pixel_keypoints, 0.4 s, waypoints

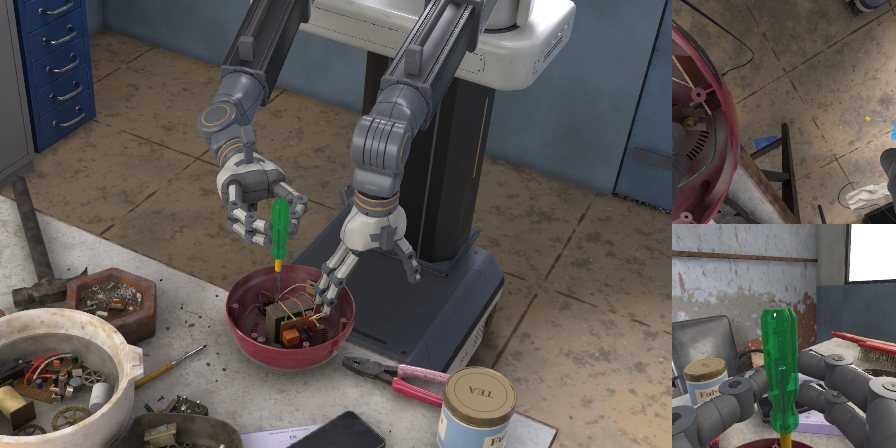R -77 5 1283, 36 58 -73, -93 17 -32, 15, tips 0 -17 145, 12 15 146, -12 15 146. L 47 92 1413, -4 79 61, 89 -25 39, 126, tips 0 75 145, 12 -74 146, -12 -74 147. Camera 1753, 6 -80 -60

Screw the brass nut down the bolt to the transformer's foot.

R413441506447515505432519508t500522490i500484494m500484493 L537495500t500500500i500501500m500500500
